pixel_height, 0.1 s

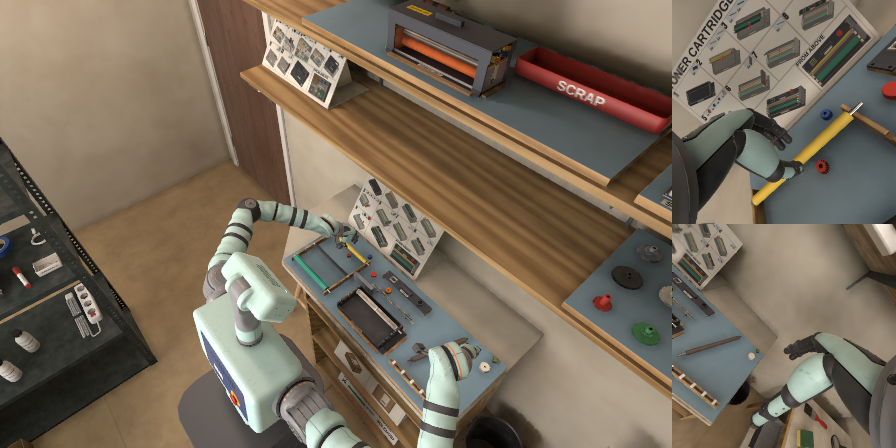R 276 1032 446, 0 100 0, 78 0 63, 81, tips 13 -10 103, 18 89 104, 3 90 105. L 19 1337 1097, 4 100 1, -78 4 -63, 27, tips 13 -19 104, 18 -59 106, 4 -59 105. Base. Camera 1418, -2 74 67, 100 3 0

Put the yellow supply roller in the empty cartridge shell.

R457365385t500500500 L348242069499500503499t500500499m500501500 B500500500
